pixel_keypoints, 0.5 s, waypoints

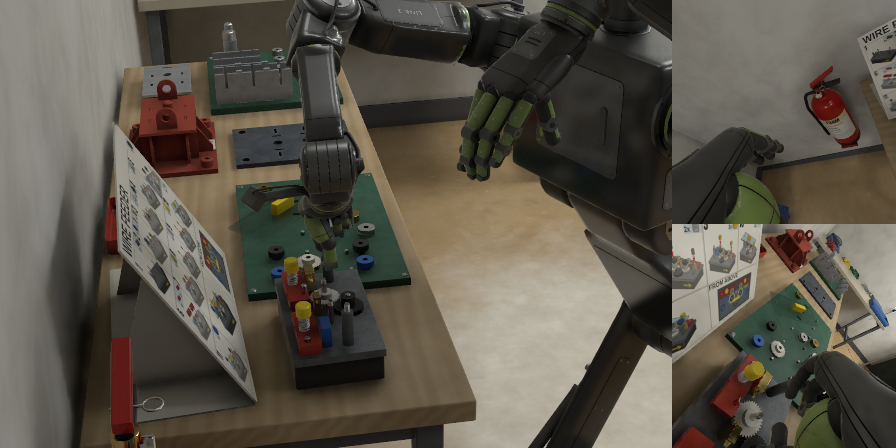R -14 51 1553, 18 85 49, -23 -45 86, 15, tips 18 26 106, 17 68 108, 7 44 68, -10 41 60, -22 40 55. L 189 -81 1166, 4 88 48, 85 -28 45, 96, tips 15 12 123, 21 -106 124, 4 -106 125, -13 -107 122, -28 -104 102. Base. Camera 1766, -4 -88 -47

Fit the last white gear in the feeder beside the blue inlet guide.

R467392529486507529478489530t500500500i500499500m500500506r500499504l500499504 L677228500 B500500500
